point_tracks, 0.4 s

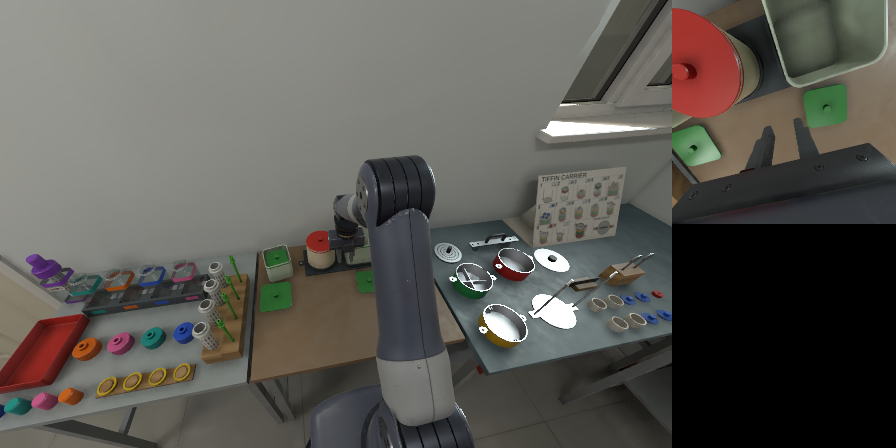R 32 118 837, 0 75 67, 99 -10 12, 30. Base. Camera 769, 0 -74 -67
0: (345.4, 232.0, 0.757)
1: (337.2, 258.0, 0.834)
2: (351.4, 256.3, 0.840)
base: (0.000, 0.000, 0.000)

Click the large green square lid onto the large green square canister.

0: (369.5, 243.5, 0.773)
1: (359.3, 267.5, 0.851)
2: (373.3, 266.5, 0.855)
